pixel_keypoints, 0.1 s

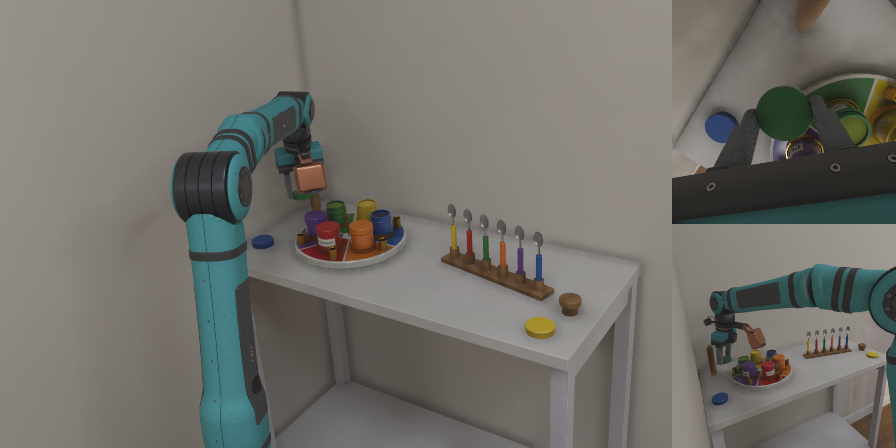R -83 -83 1916, 7 82 57, 97 -19 17, 53. Base. Camera 1690, -11 -90 -42

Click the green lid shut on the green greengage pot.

R483379491475449488499441489 B500500500
